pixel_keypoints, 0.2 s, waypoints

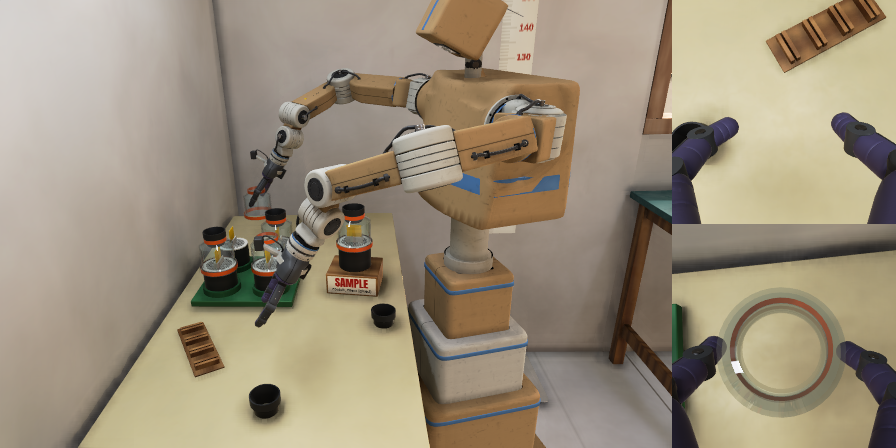R -257 -88 1616, -48 76 43, 21 -38 90, 84, tips 0 -52 146, 0 48 147. L -147 171 996, -51 79 34, 0 -39 92, 71, tips 0 44 146, 0 -43 146. Base. Camera 1431, -4 -93 -37

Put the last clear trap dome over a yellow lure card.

R431410465410463469420449463t500519499i500474497 L455589464428639465425682456t500501500i500498500 B500500500
